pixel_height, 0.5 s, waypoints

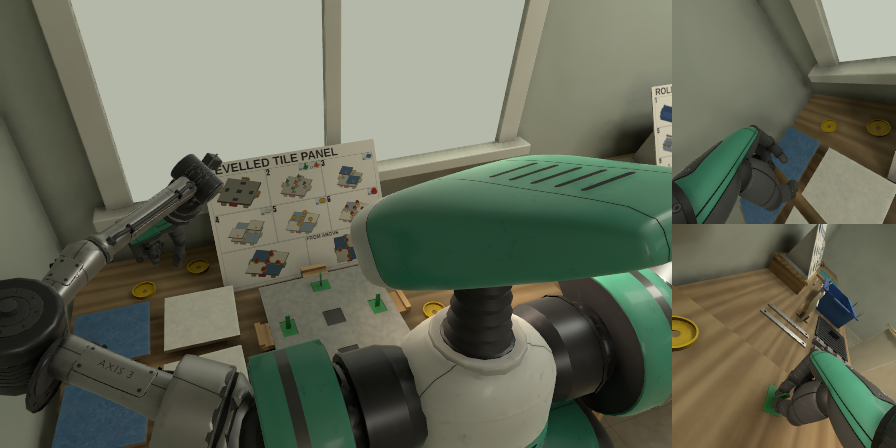R 435 777 916, 0 100 0, 94 0 35, 0, tips 15 35 125, 18 48 125, 7 44 70, -10 40 62, -21 39 56. L -320 581 668, -1 100 1, 99 1 -16, 15, tips 15 -26 124, 15 -68 125, 6 -44 74, -10 -40 66, -21 -39 59. Base. Camera 798, 0 60 80, 100 0 0

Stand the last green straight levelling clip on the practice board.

R499245071500501500500t501508498i500497499m500501497r500501497l500500499 L164258218500500500501t500500500i500500500m500500500r500500500l500500500 B500500500
